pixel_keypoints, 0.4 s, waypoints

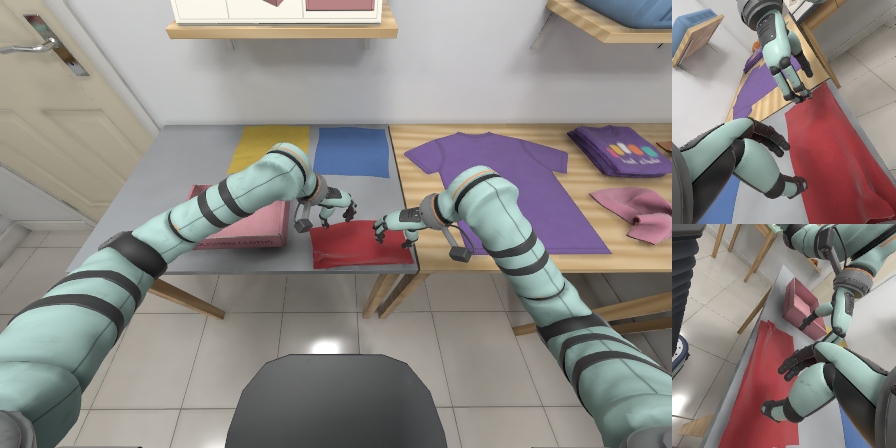R 127 39 500, 3 56 83, -93 -28 22, 39, tips 12 14 104, 18 65 105, 3 65 105. L 2 -7 526, -4 56 83, -90 33 -27, 39, tips 13 -13 105, 17 -65 105, 3 -65 105. Base. Head 0 45. Camera 1280, 0 -54 -84

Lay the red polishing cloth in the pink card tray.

R547494553548535560526537530t500500500i500500500m500500500 L528455575510504574535499554t500500500i500500500m500500500 B500500500
